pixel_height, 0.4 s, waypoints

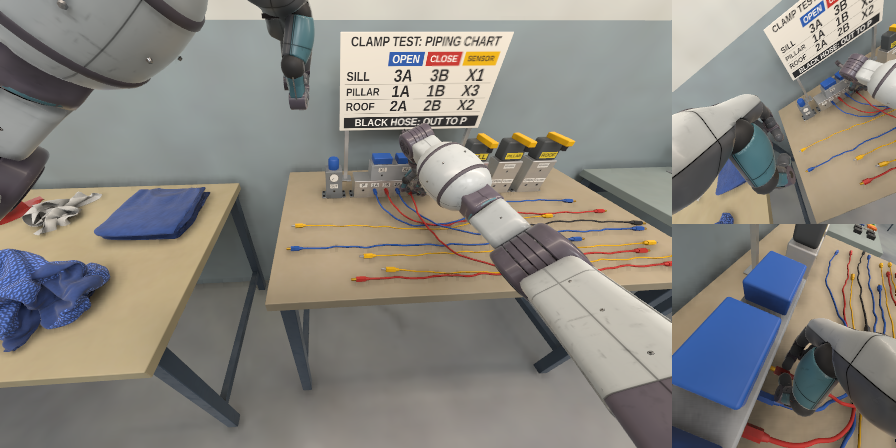R 290 499 778, -29 93 21, 96 29 6, 0, tips 25 42 133, 27 70 136, 9 56 79. L -58 101 425, 0 100 0, 7 0 -100, 13, tips 24 -34 133, 26 -81 135, 8 -55 93. Base. Head -4 40. Camera 531, 0 64 77, 100 0 0

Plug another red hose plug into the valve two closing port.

R408191032500500500499t503518491i504482489m500499500 L300106429500500500499t500501500i500501500m500500500 B500500500
